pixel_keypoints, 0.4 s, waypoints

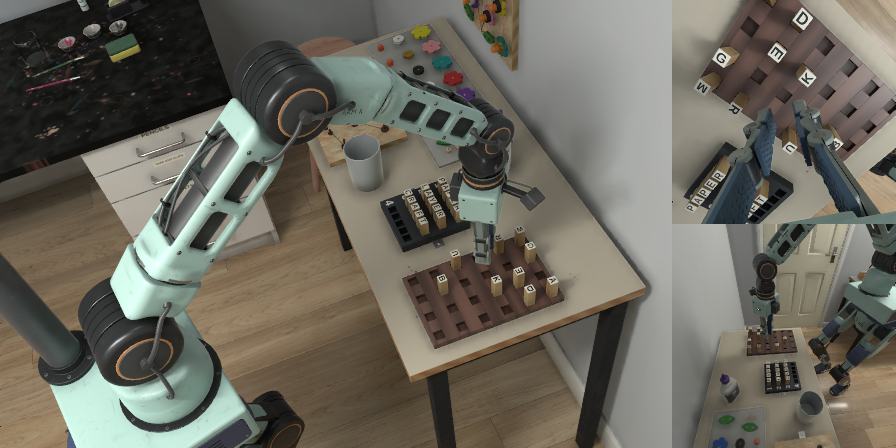R 255 39 1262, 16 63 76, -31 77 -56, 22. Base. Camera 1126, -17 -62 -76

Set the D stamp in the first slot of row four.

R691508463683560468694589464 B500500500
